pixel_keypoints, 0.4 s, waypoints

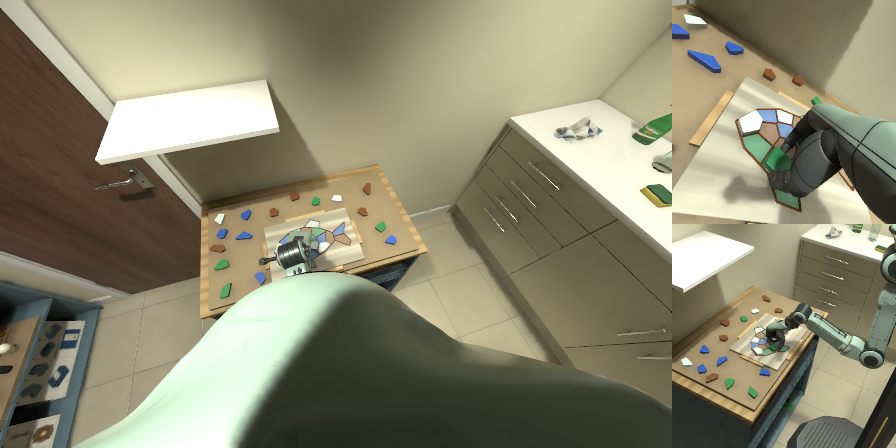R -143 120 875, 0 59 81, -3 -81 59, 20, tips 19 28 149, 20 82 150, 8 54 75, -14 51 67. Base. Camera 862, 0 -53 -85

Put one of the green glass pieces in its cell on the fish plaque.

R458514482462548480463531488t500496500i499505500m500500503r500499504 B500500500
